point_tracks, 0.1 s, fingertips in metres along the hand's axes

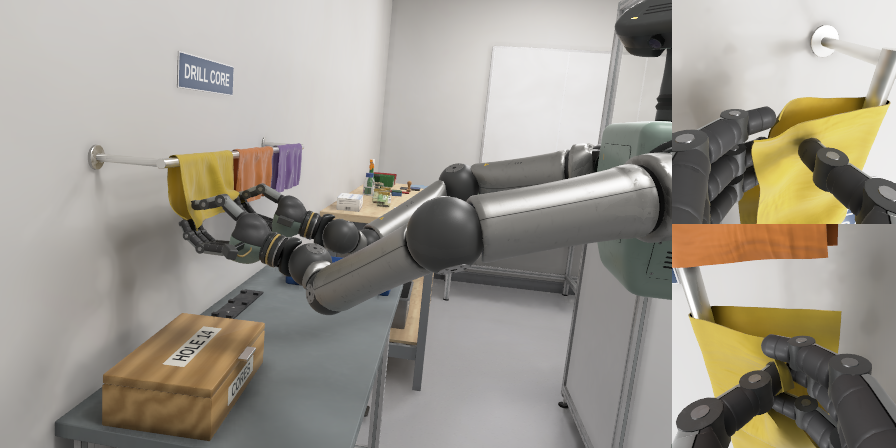R -208 -53 1281, -94 -34 6, -33 92 20, 0, tips 0 -6 144, 23 -5 144, 0 8 149, -23 -4 143. L -255 -14 1081, -90 -37 21, 32 -92 -23, 18, tips 0 20 145, 23 -15 147, 0 -16 145, -23 -18 146. Base. Camera 534, 7 -98 -17
0: (290.8, 217.6, 1.274)
1: (240.7, 194.3, 1.279)
2: (238.0, 202.9, 1.283)
3 thumb: (0.000, -0.006, 0.144)
4 index: (0.023, -0.005, 0.144)
5 middle: (0.000, 0.008, 0.149)
6 ring: (-0.023, -0.004, 0.143)
10: (253.1, 240.0, 1.056)
11: (198.5, 206.1, 1.077)
12: (193.1, 224.9, 1.085)
13 thumb: (0.000, 0.020, 0.145)
14 index: (0.023, -0.015, 0.147)
15 middle: (0.000, -0.016, 0.145)
16 ring: (-0.023, -0.018, 0.146)
base: (0.000, 0.000, 0.000)

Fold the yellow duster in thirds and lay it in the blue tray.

3 thumb: (0.000, 0.005, 0.138)
4 index: (0.023, -0.006, 0.143)
5 middle: (0.000, -0.007, 0.143)
10: (253.0, 240.1, 1.056)
11: (198.3, 206.6, 1.077)
12: (193.2, 224.5, 1.085)
13 thumb: (0.000, 0.016, 0.144)
14 index: (0.023, -0.013, 0.147)
15 middle: (0.000, -0.017, 0.146)
16 ring: (-0.023, -0.017, 0.146)
